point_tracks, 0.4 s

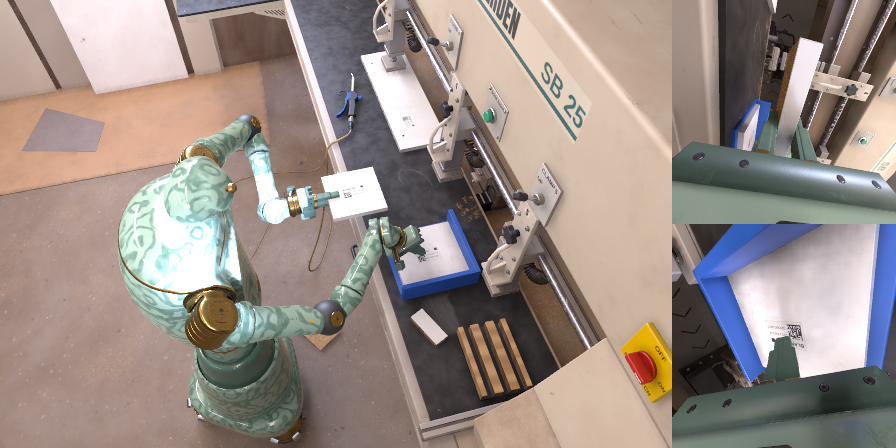R 262 85 1664, 66 30 69, -72 53 45, 0. L -1 -86 1735, 97 -21 11, -3 -57 -82, 18. Base. Camera 2379, -4 -58 -82
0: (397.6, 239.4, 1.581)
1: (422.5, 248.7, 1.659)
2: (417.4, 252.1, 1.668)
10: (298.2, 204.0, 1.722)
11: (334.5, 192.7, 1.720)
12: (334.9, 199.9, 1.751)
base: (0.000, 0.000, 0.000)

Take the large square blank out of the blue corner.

0: (396.0, 243.5, 1.596)
1: (420.8, 252.5, 1.675)
2: (415.8, 255.7, 1.684)
10: (298.3, 204.2, 1.722)
11: (334.7, 194.4, 1.726)
12: (335.0, 198.3, 1.743)
